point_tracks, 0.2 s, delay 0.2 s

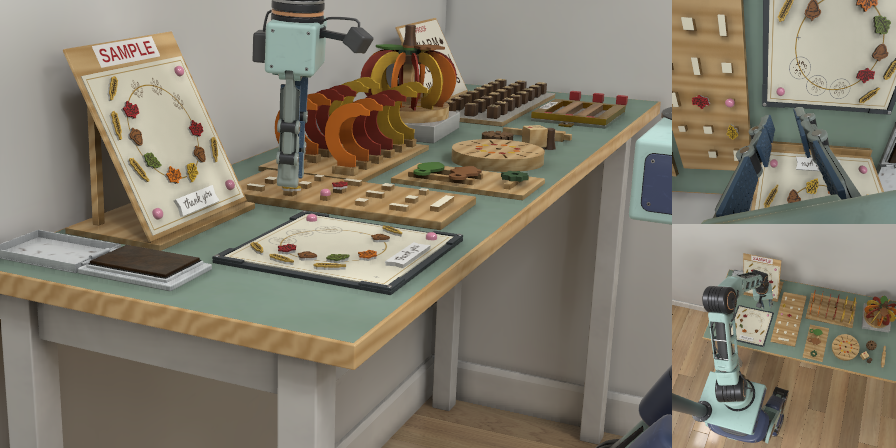R -56 -74 1394, -5 95 31, -13 30 -94, 32. Base. Camera 401, 2 -96 -28
0: (294.2, 69.2, 1.357)
1: (293.4, 159.0, 1.419)
2: (286.6, 169.4, 1.370)
base: (0.000, 0.000, 0.000)

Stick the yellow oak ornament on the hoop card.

0: (288.4, 65.2, 1.443)
1: (294.0, 151.4, 1.501)
2: (279.6, 159.5, 1.455)
